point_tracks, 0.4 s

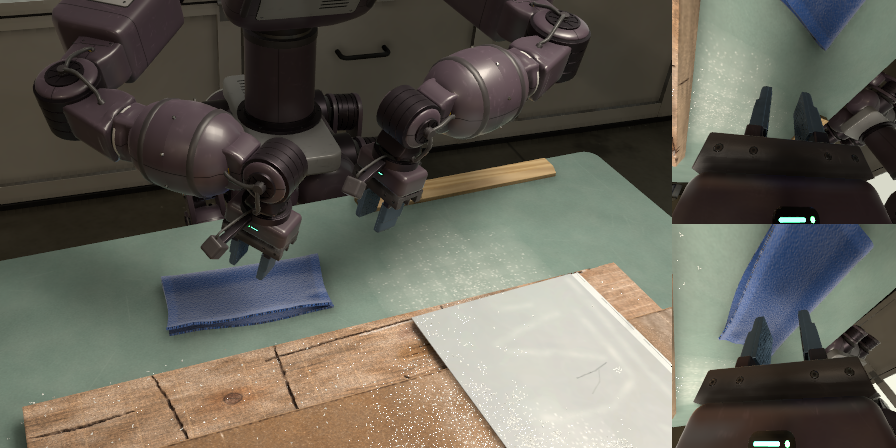R -121 51 1203, -24 70 68, -87 -47 18, 35. L 62 -15 1248, -22 77 60, -65 -57 49, 30. Camera 1546, 5 -80 -59
0: (266.7, 198.9, 1.121)
1: (268.0, 267.0, 1.198)
2: (235.9, 249.0, 1.208)
10: (397.2, 147.5, 1.176)
11: (364.7, 203.9, 1.260)
12: (387.2, 222.7, 1.236)

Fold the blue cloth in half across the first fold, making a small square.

0: (319.4, 174.7, 1.194)
1: (321.2, 240.4, 1.271)
2: (286.2, 238.1, 1.257)
10: (425.0, 107.5, 1.234)
11: (399.2, 170.0, 1.312)
12: (428.3, 179.8, 1.296)
